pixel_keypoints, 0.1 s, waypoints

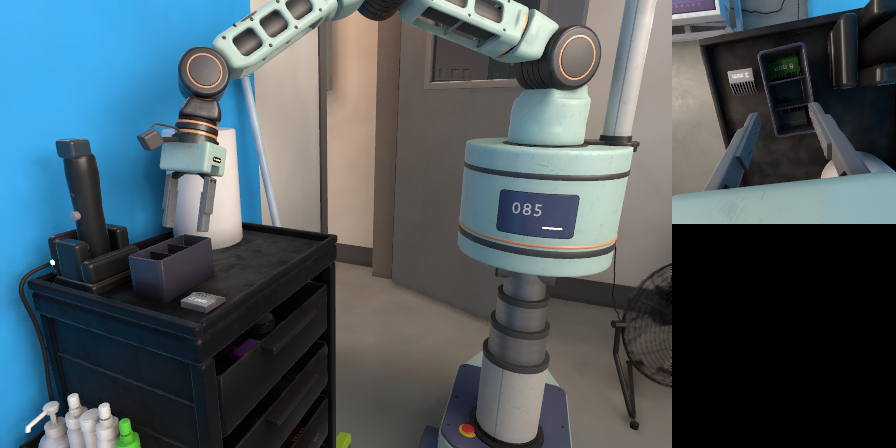R -232 4 636, -12 99 -1, -93 -10 36, 56. Camera 1118, 0 -96 -28

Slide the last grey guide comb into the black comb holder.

R360388449373513454332506455
